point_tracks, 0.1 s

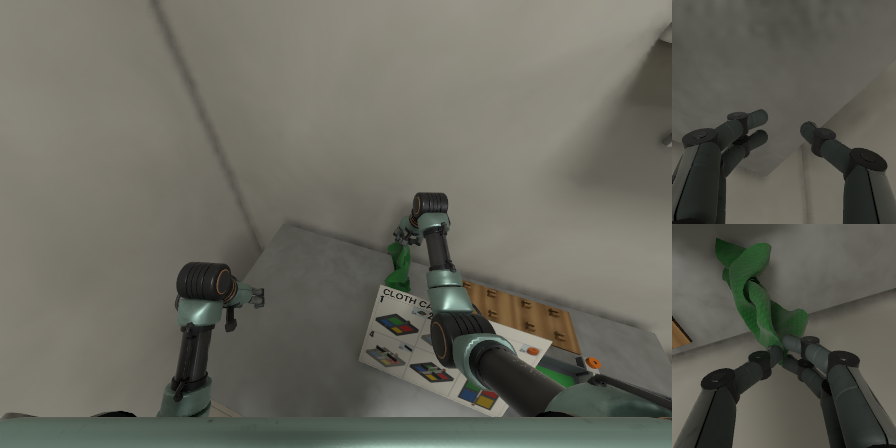R 245 58 802, -2 46 89, -84 -48 24, 0, tips 0 -10 145, 12 6 147, -12 4 147. L -250 223 633, 0 49 87, -98 15 -9, 32, tips 0 25 145, 12 -24 146, -12 -24 147. Base. Head 0 49. Camera 1655, 0 -66 -75
0: (414.4, 224.0, 0.695)
1: (405.9, 240.6, 0.800)
2: (400.8, 237.8, 0.804)
3: (0.000, -0.010, 0.145)
4: (0.012, 0.006, 0.147)
5: (-0.012, 0.004, 0.147)
10: (229.2, 292.6, 0.528)
11: (237.3, 303.6, 0.631)
12: (256.0, 300.2, 0.635)
13: (0.000, 0.025, 0.145)
14: (0.012, -0.024, 0.146)
15: (-0.012, -0.024, 0.147)
base: (0.000, 0.000, 0.000)
head: (0.000, 0.849)

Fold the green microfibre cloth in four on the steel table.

0: (415.7, 219.6, 0.668)
1: (405.6, 236.3, 0.774)
2: (400.8, 232.8, 0.779)
3: (0.000, 0.012, 0.134)
4: (0.012, -0.011, 0.139)
5: (-0.012, -0.014, 0.138)
